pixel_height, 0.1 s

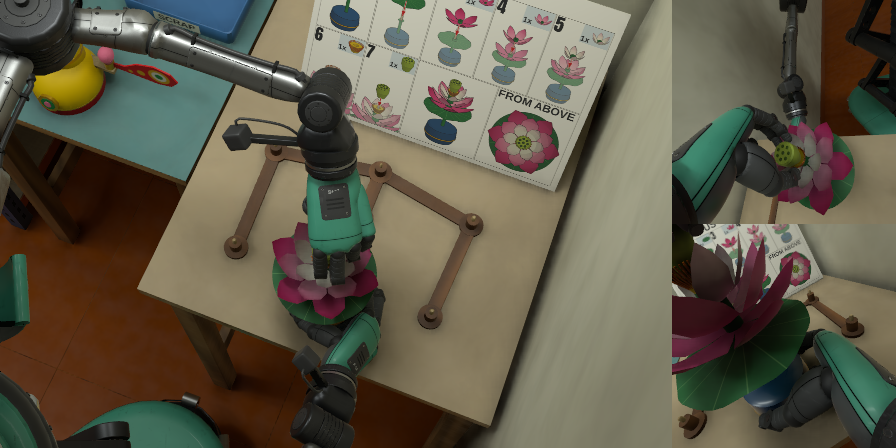R -3 1315 392, -41 53 74, 88 0 48, 84, tips 16 -4 124, 24 96 125, 6 95 125, -10 43 56, -22 42 51. L -7 1135 401, -1 100 1, -15 -1 99, 35, tips 15 -22 124, 24 -72 125, 7 -72 126, -10 -40 66, -22 -40 59. Base. Camera 1343, 1 93 36, 100 -1 0

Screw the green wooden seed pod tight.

R327297025500500500485t496523501i498488501m500489500r500499500l501500500 L323248208500446499499t500501500i500500500m500500500r500500500l500500500 B500500500
